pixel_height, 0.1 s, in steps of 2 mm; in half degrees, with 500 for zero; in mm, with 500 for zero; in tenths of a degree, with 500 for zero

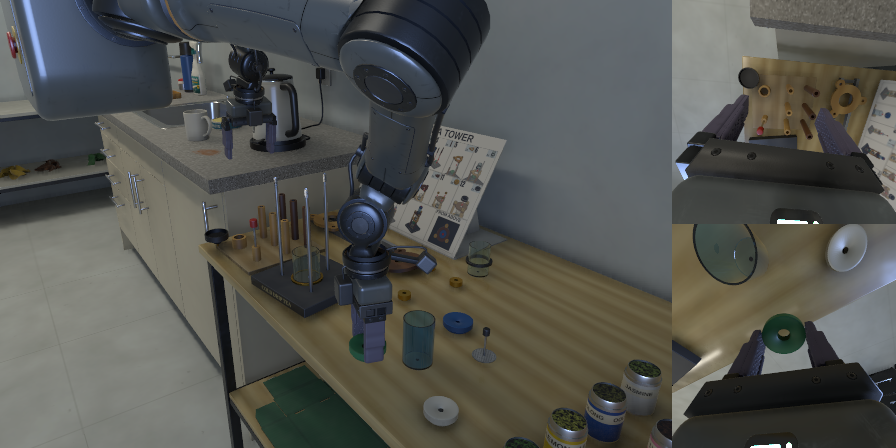R 37 473 675, 1 100 0, 23 0 -97, 57. L -214 304 1224, -10 98 18, 88 1 47, 94. Base. Camera 1312, -1 38 93, 100 2 0

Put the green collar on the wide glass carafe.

R357308439500501500495 L249149504 B500500500
